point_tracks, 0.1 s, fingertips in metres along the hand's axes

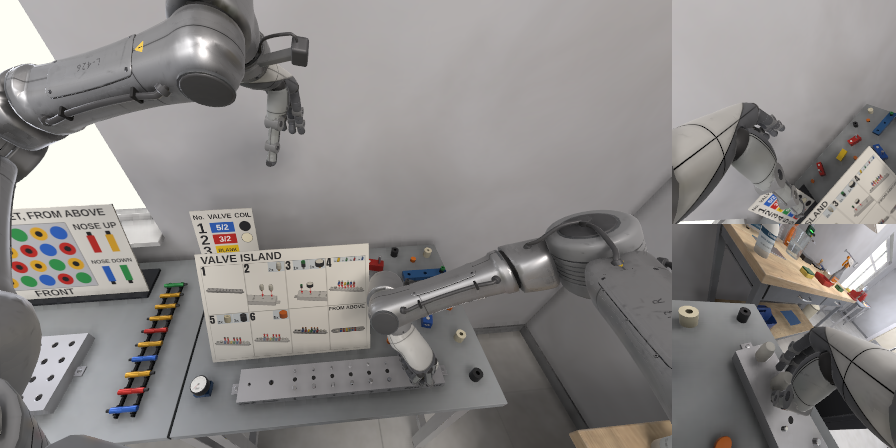R 184 347 671, -1 73 69, 62 54 -57, 30, tips 15 28 134, 26 74 136, 7 74 135, -11 43 72. L -87 -146 488, 0 73 69, -18 67 -72, 104, tips 9 10 133, 25 -112 135, 6 -113 135, -11 -113 131. Base. Head 11 43. Camera 768, 0 -73 -69
0: (421.4, 344.3, 0.589)
1: (402.6, 356.7, 0.686)
2: (418.5, 374.0, 0.657)
3 thumb: (0.015, 0.028, 0.134)
4 index: (0.026, 0.074, 0.136)
5 middle: (0.007, 0.074, 0.135)
6 ring: (-0.011, 0.043, 0.072)
10: (276.1, 64.8, 0.406)
11: (274.1, 158.2, 0.444)
12: (295.9, 126.0, 0.533)
13 thumb: (0.009, 0.010, 0.133)
14 index: (0.025, -0.112, 0.135)
15 middle: (0.006, -0.113, 0.135)
16 ring: (-0.011, -0.113, 0.131)
base: (0.000, 0.000, 0.000)
head: (0.184, 0.753)

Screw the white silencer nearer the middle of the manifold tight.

0: (420.6, 344.2, 0.589)
1: (400.0, 360.4, 0.679)
2: (420.6, 369.5, 0.664)
3 thumb: (0.015, 0.027, 0.134)
5 middle: (0.006, 0.075, 0.135)
10: (276.3, 65.0, 0.406)
11: (274.2, 158.2, 0.444)
12: (296.0, 126.0, 0.533)
